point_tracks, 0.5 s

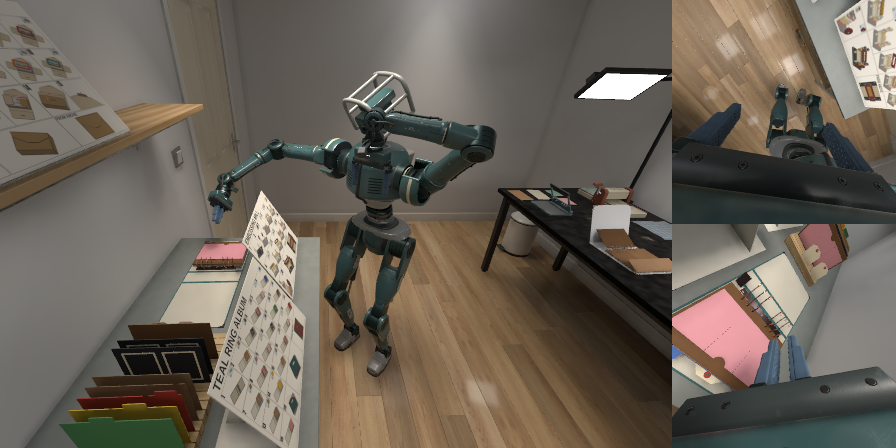R -523 -19 1320, -2 88 -48, -32 -46 -83, 12. L 111 -125 988, -2 87 50, -75 -34 57, 110. Base. Camera 1649, 2 -87 -50
0: (220.9, 195.9, 1.377)
1: (217.8, 220.5, 1.333)
2: (213.0, 217.0, 1.306)
10: (371.8, 148.6, 0.928)
11: (353.3, 179.8, 1.024)
12: (385.7, 190.5, 0.951)
base: (0.000, 0.000, 0.000)

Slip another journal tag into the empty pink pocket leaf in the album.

0: (217.3, 194.6, 1.340)
1: (214.4, 220.0, 1.298)
2: (208.5, 216.7, 1.272)
10: (371.8, 148.4, 0.928)
11: (353.2, 179.6, 1.024)
12: (385.6, 190.3, 0.951)
